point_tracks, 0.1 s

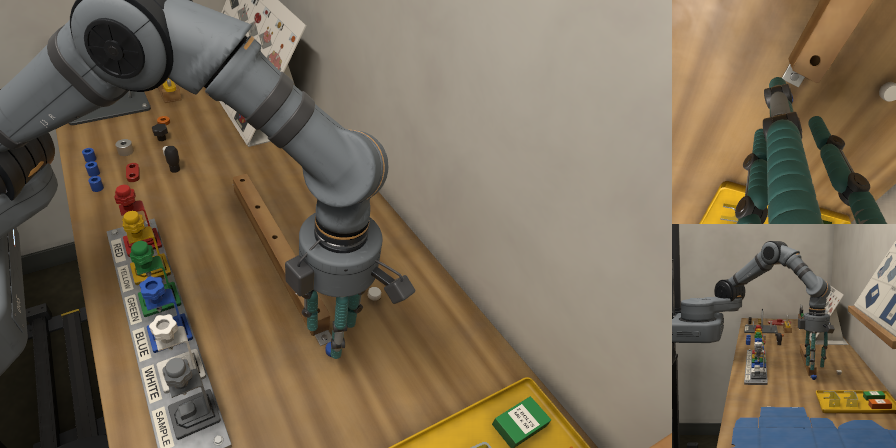R -4 155 721, -5 72 69, -14 -69 71, 50. Base. Camera 672, 4 -73 -69
0: (336.6, 275.5, 0.639)
1: (335.5, 349.6, 0.696)
2: (329.2, 309.3, 0.746)
base: (0.000, 0.000, 0.000)

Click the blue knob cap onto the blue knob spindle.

0: (336.4, 279.4, 0.646)
1: (336.1, 352.6, 0.703)
2: (329.7, 312.4, 0.753)
